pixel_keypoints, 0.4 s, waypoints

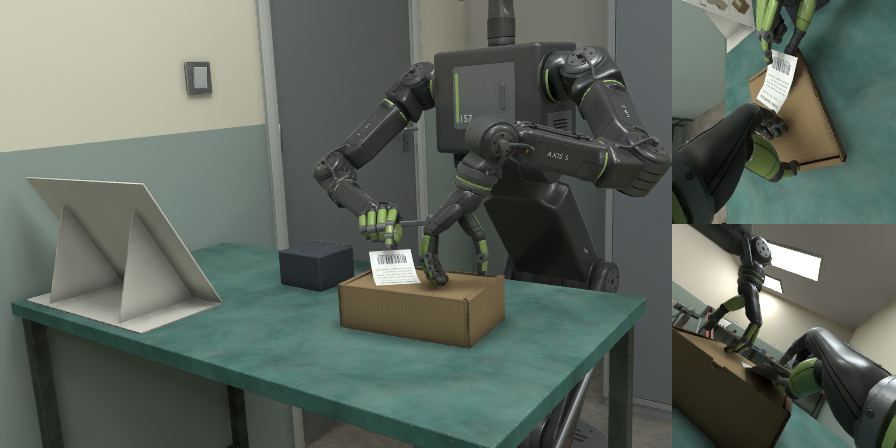R 97 48 1215, -5 66 -75, -12 -75 -65, 9, tips 15 30 124, 15 64 125, 6 43 74, -10 40 66, -21 39 60. L 206 78 1102, 27 96 4, 89 -24 -38, 50, tips 15 -14 124, 21 -79 125, 4 -79 126, -12 -80 122, -28 -82 109. Base. Camera 399, -6 -98 -19

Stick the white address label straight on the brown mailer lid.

R551477502553546500553534504t500505500i501494500m500500500r500500500l500500500 L604469501646566500603580502t500500500i500495501m500500500r500500500l500500500 B500500500
